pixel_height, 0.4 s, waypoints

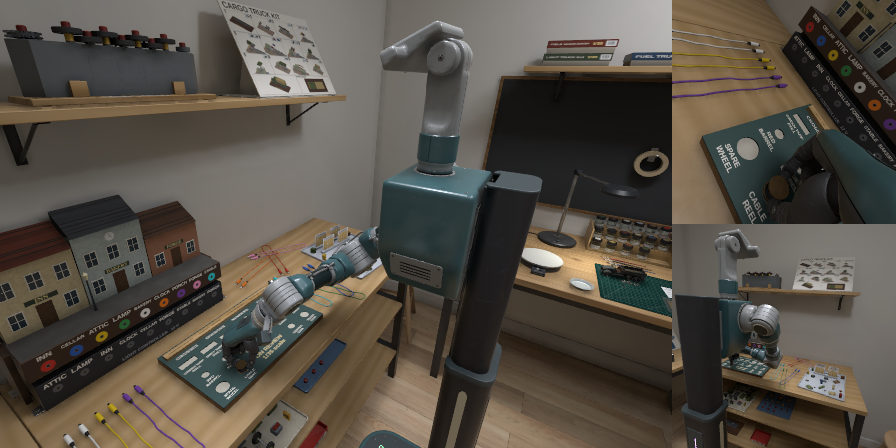R -216 645 600, -1 100 1, -100 -1 5, 9, tips 15 30 125, 15 64 125, 7 44 69, -10 40 61, -21 40 54. Base. Camera 680, 1 40 91, 100 -2 0

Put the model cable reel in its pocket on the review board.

R241363035500500500505t501497500i500504500m500500502r500500502l501500501 B500500500
